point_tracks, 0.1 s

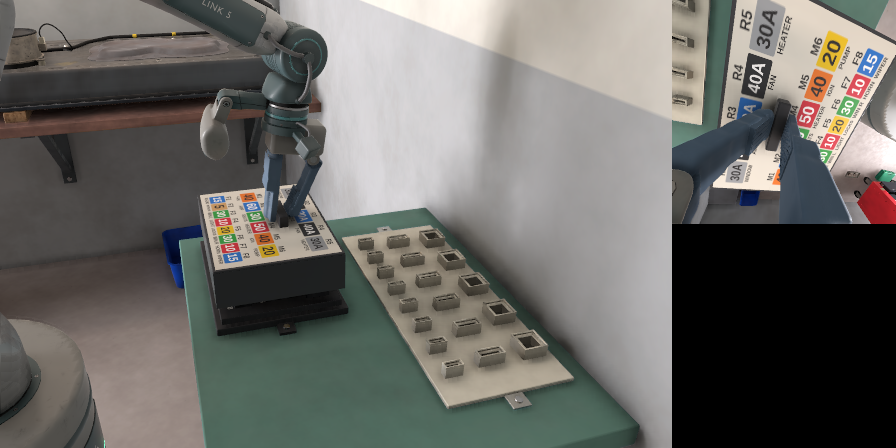R -96 -21 939, -15 90 42, -95 -1 -32, 15. Base. Camera 1336, 0 -89 -46
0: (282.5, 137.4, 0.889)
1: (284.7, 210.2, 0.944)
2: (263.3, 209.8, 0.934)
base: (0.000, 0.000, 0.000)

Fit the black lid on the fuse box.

0: (282.8, 150.8, 0.898)
1: (280.6, 222.1, 0.951)
2: (268.3, 222.0, 0.945)
